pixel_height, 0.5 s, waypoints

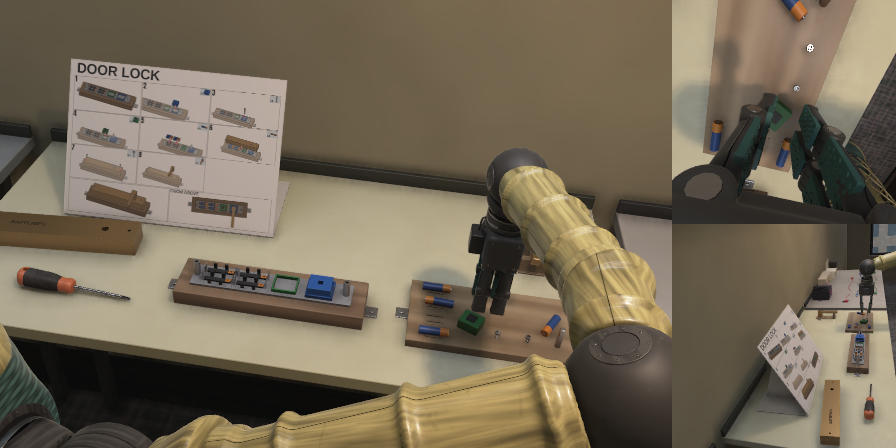R 286 812 864, 0 100 1, -16 1 -99, 26. Base. Camera 910, 3 62 79, 100 -5 0

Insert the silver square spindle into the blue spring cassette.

R578315091500500499500
